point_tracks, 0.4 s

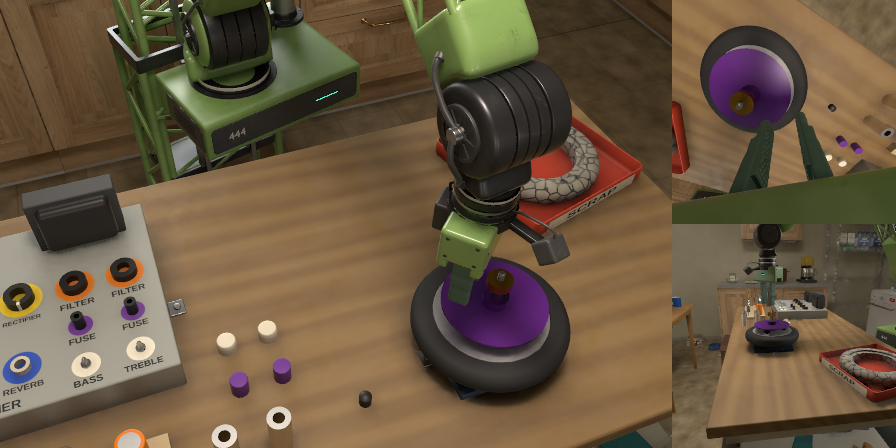R 146 73 786, -1 69 73, -46 64 -61, 29. Base. Camera 769, 0 -68 -73
0: (479.7, 213.8, 0.698)
1: (470.4, 272.3, 0.800)
2: (455.4, 302.4, 0.771)
base: (0.000, 0.000, 0.000)

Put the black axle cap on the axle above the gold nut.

0: (404.4, 279.8, 0.705)
1: (399.9, 327.6, 0.809)
2: (392.7, 363.0, 0.776)
